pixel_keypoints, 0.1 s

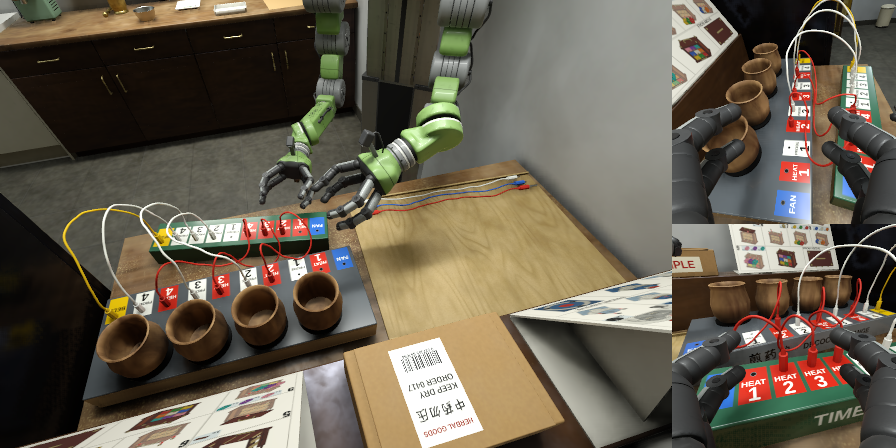R -130 -66 812, -15 80 -58, -99 -10 12, 78, tips 18 -46 147, 18 48 147, -18 61 146, -18 -46 146. L -11 -37 625, -82 57 8, -34 -60 73, 76, tips 18 46 146, 18 -46 147, -18 -46 147, -18 45 147. Base. Camera 1544, -4 -66 -75

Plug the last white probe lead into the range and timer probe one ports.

R457384470467439482432436473t500500500i500498500m500485501r500500500 L542398457485436474498475467t500500500i500500500m500500500r500500499
